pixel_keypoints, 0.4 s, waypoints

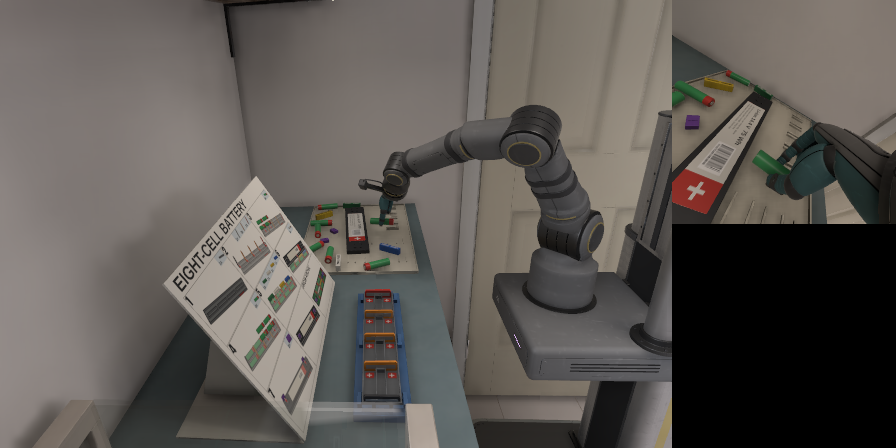R 127 -11 1183, -18 87 45, 24 -41 88, 6, tips 13 26 104, 13 51 106, 5 37 57. Base. Camera 1389, -6 -91 -41

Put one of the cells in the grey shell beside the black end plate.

R555430498544491502546488495t501513496i502486495m500500498
